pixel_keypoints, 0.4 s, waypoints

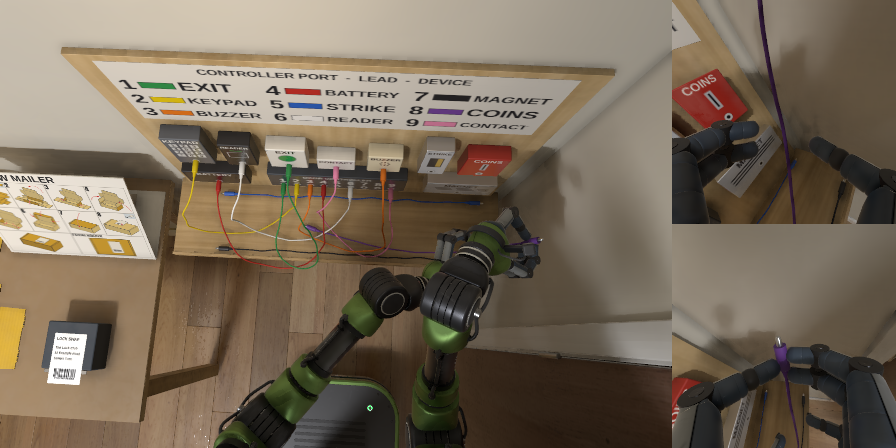R 348 32 892, 81 -7 58, 12 99 -5, 6, tips 0 -12 129, 12 11 131, -12 10 131. L 289 48 1025, 74 -61 30, 51 79 35, 48, tips 0 33 130, 12 -32 131, -12 -32 130. Base. Camera 1268, -2 -22 -98

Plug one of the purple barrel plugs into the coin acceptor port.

R660539497689520517691536517t500502499i500496498m500497498 L616561510661527512647485509t500500500i500500500m500500501 B501500500
